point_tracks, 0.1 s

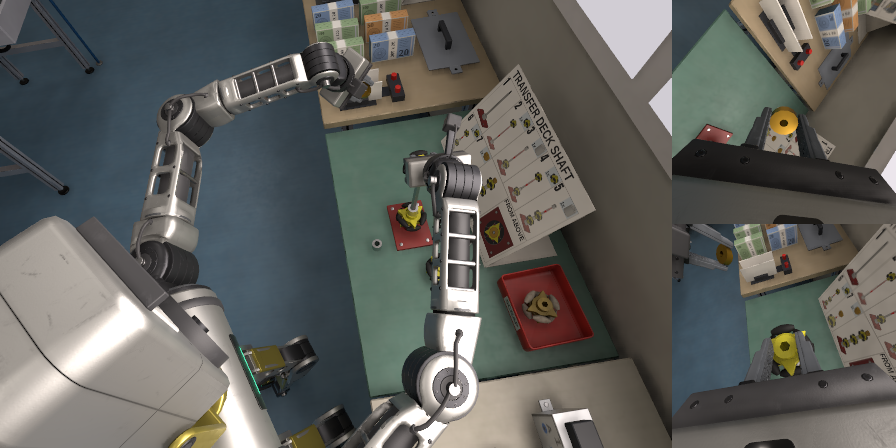R 181 -133 776, -2 -34 94, 99 -13 -2, 31. L 62 -314 880, 43 -10 90, 57 -74 -35, 35. Base. Camera 958, -8 -44 -89
0: (439.3, 170.5, 0.663)
1: (410.5, 160.0, 0.776)
2: (435.1, 156.7, 0.775)
10: (339.9, 75.6, 0.773)
11: (368.6, 78.4, 0.871)
12: (354.6, 98.8, 0.890)
base: (0.000, 0.000, 0.000)

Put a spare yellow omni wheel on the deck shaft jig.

0: (438.5, 174.1, 0.671)
1: (412.5, 162.8, 0.784)
2: (432.1, 160.1, 0.783)
10: (339.8, 75.6, 0.772)
11: (367.2, 80.3, 0.872)
12: (355.8, 96.9, 0.888)
